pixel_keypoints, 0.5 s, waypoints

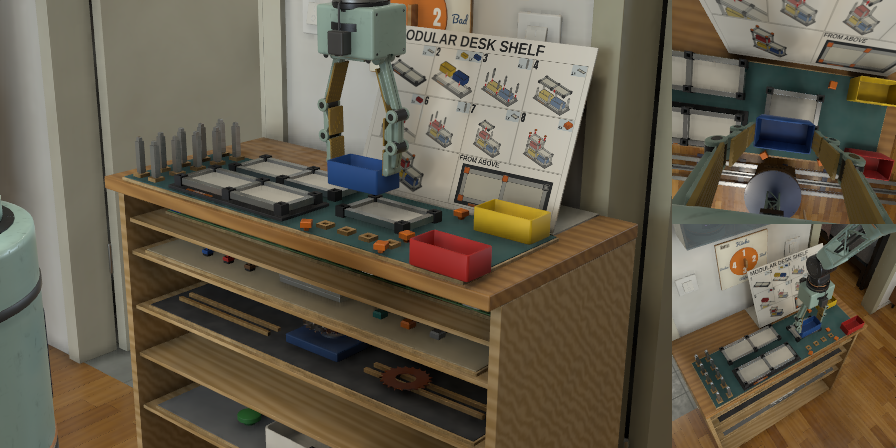R 43 -109 1700, 2 95 31, 73 20 -65, 107. Camera 558, -1 -95 -32

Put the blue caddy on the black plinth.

R454284543430381540481400544
